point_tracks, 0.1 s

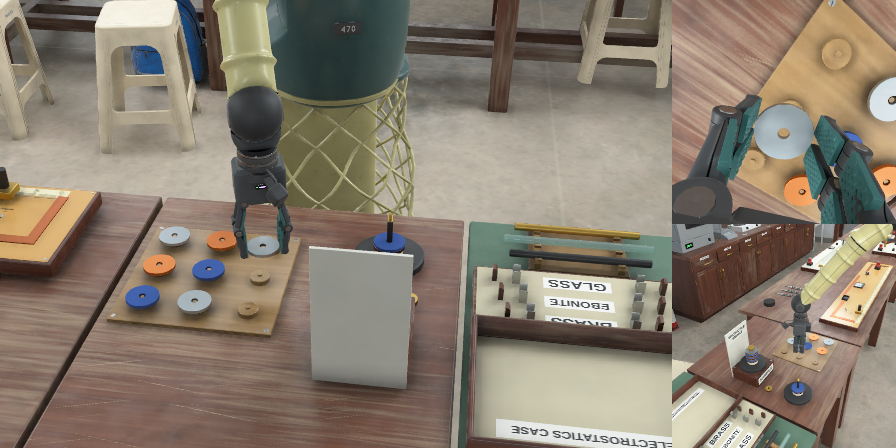R -121 26 1477, 0 84 55, -98 11 -16, 53. Base. Camera 935, 0 -83 -56
0: (257.8, 175.7, 1.411)
1: (283.6, 236.1, 1.483)
2: (239.5, 241.1, 1.471)
base: (0.000, 0.000, 0.000)

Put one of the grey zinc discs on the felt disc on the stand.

0: (279.9, 151.4, 1.398)
1: (302.2, 213.6, 1.470)
2: (262.8, 217.9, 1.460)
